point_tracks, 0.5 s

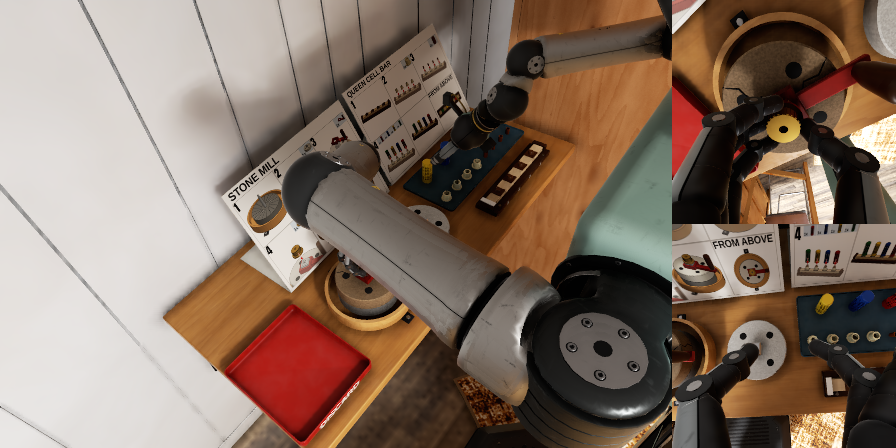R 254 -170 1180, -32 29 90, 66 -62 43, 49, tips 0 -34 145, 23 103 129, 0 32 147, -23 103 129. L 65 85 1136, 14 65 74, 97 -25 4, 29, tips 0 23 145, 23 -10 147, 0 -23 146, -23 -11 148. Base. Camera 1038, -13 -66 -74
0: (472.9, 126.9, 1.072)
1: (435.3, 158.6, 1.165)
2: (451.9, 142.3, 1.195)
3: (0.000, -0.034, 0.145)
4: (0.023, 0.103, 0.129)
5: (0.000, 0.032, 0.147)
6: (-0.023, 0.103, 0.129)
10: (358.5, 226.1, 1.047)
11: (374.4, 257.9, 1.137)
12: (353.4, 263.4, 1.135)
13: (0.000, 0.023, 0.145)
14: (0.023, -0.010, 0.147)
15: (0.000, -0.023, 0.146)
16: (-0.023, -0.011, 0.148)
base: (0.000, 0.000, 0.000)

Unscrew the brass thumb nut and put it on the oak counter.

0: (472.9, 126.7, 1.072)
1: (435.3, 158.5, 1.165)
2: (452.0, 142.1, 1.195)
5: (0.000, 0.032, 0.146)
10: (358.1, 225.8, 1.048)
11: (365.2, 255.0, 1.147)
12: (362.0, 265.8, 1.128)
13: (0.000, -0.002, 0.134)
14: (0.023, 0.002, 0.142)
15: (0.000, -0.005, 0.140)
16: (-0.023, 0.005, 0.141)
